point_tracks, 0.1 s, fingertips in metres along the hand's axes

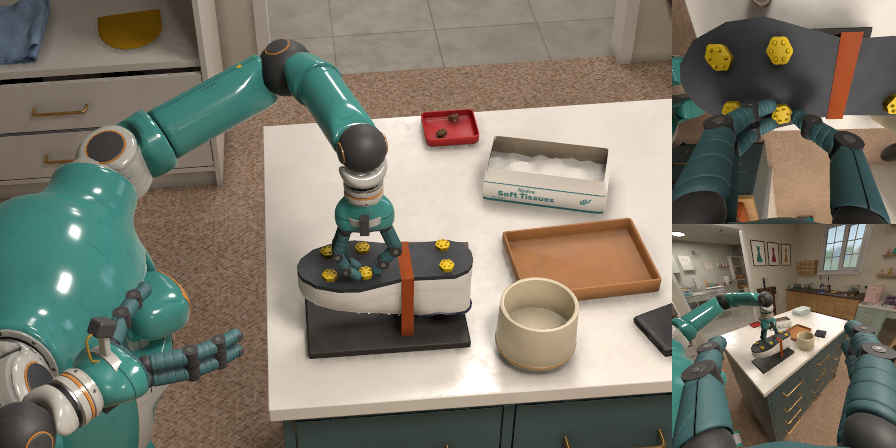R -175 110 1296, 64 -47 61, 77 38 -51, 126, tips 0 -75 146, 12 74 147, -12 74 147. L 49 69 1775, 5 76 64, 100 -2 -4, 15, tips 0 16 145, 12 -16 146, -12 -16 146. Base. Camera 1364, -4 -76 -65
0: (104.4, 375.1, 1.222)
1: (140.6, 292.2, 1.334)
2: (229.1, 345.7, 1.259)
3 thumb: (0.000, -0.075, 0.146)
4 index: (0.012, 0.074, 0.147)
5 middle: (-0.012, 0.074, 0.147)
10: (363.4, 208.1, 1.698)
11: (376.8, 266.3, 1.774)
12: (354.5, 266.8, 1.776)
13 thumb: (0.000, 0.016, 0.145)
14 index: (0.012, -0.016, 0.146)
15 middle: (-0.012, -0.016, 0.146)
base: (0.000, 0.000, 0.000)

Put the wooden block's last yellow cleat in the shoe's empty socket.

0: (104.8, 375.0, 1.223)
1: (141.0, 292.2, 1.334)
2: (229.6, 345.6, 1.259)
10: (363.4, 209.1, 1.698)
11: (371.2, 269.5, 1.771)
12: (360.0, 265.8, 1.779)
13 thumb: (0.000, 0.014, 0.145)
14 index: (0.012, -0.013, 0.145)
15 middle: (-0.012, -0.013, 0.146)
